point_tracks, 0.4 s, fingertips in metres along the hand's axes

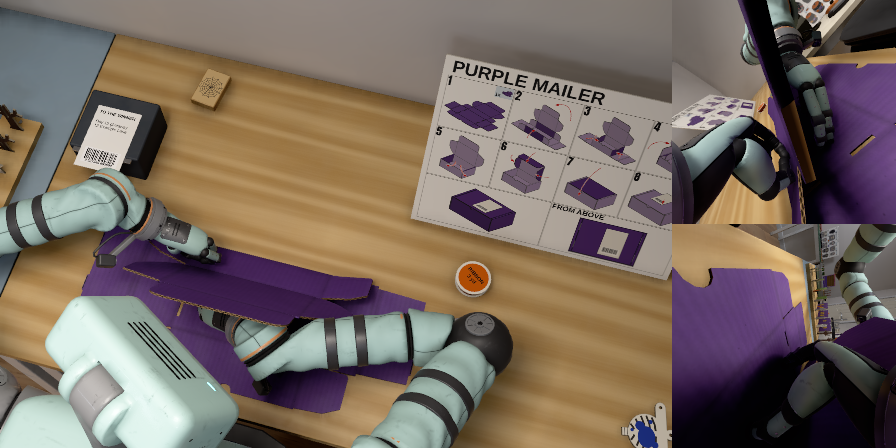R -165 128 1398, 14 -16 98, -96 -28 9, 81, tips 12 -9 102, 18 87 105, 3 90 105. L -207 58 1402, 20 40 89, -96 -11 26, 0, tips 13 -34 88, 16 -41 90, 5 -39 51. Base. Camera 1346, -1 -39 -92
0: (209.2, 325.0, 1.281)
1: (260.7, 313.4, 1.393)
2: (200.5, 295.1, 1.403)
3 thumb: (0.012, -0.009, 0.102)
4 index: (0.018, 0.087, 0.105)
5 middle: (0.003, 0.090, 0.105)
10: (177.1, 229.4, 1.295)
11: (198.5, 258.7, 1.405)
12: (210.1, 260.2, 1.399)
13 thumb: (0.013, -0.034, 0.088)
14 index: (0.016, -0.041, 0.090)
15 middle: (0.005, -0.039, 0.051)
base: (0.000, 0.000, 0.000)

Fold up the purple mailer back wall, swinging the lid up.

0: (210.0, 323.9, 1.291)
1: (259.4, 312.2, 1.403)
2: (206.3, 296.1, 1.413)
3 thumb: (0.017, -0.006, 0.103)
4 index: (0.023, 0.073, 0.108)
10: (176.9, 235.5, 1.300)
11: (198.2, 263.8, 1.410)
12: (209.7, 265.5, 1.404)
13 thumb: (0.015, -0.032, 0.089)
14 index: (0.017, -0.043, 0.090)
15 middle: (0.005, -0.037, 0.056)
